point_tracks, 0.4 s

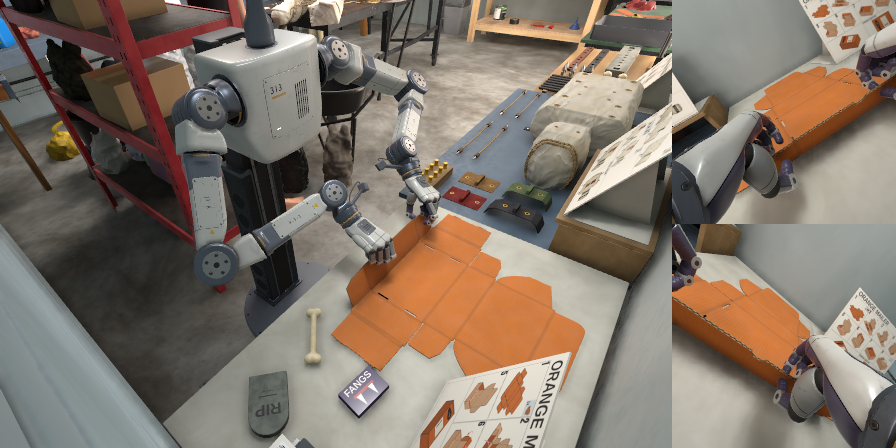R 122 103 988, 24 83 50, 73 19 -66, 0, tips 18 35 107, 20 49 106, 7 47 65, -10 43 56, -22 42 50. L 245 0 1098, 0 94 35, -61 -28 74, 16, tips 17 -26 106, 18 -68 108, 6 -44 71, -10 -41 62, -22 -40 55. Base. Camera 1555, -5 -76 -65
0: (372.8, 224.4, 0.928)
1: (378.2, 261.4, 0.995)
2: (384.4, 263.3, 0.982)
3: (0.018, 0.035, 0.107)
4: (0.020, 0.049, 0.106)
5: (0.007, 0.047, 0.065)
6: (-0.010, 0.043, 0.056)
7: (-0.022, 0.042, 0.050)
10: (422.6, 182.8, 1.057)
11: (414.4, 221.3, 1.111)
12: (423.9, 224.6, 1.085)
13: (0.017, -0.026, 0.106)
14: (0.018, -0.068, 0.108)
15: (0.006, -0.044, 0.071)
16: (-0.010, -0.041, 0.062)
17: (-0.022, -0.040, 0.055)
base: (0.000, 0.000, 0.000)

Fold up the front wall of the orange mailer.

0: (372.8, 224.4, 0.928)
1: (378.2, 261.3, 0.995)
2: (384.4, 263.3, 0.982)
3: (0.020, 0.050, 0.097)
4: (0.022, 0.037, 0.097)
5: (0.007, 0.045, 0.064)
7: (-0.021, 0.041, 0.051)
10: (420.0, 176.2, 1.043)
11: (410.5, 214.8, 1.103)
12: (422.9, 219.2, 1.068)
13: (0.016, -0.018, 0.107)
14: (0.016, -0.077, 0.108)
15: (0.006, -0.044, 0.074)
16: (-0.010, -0.040, 0.065)
17: (-0.022, -0.040, 0.058)
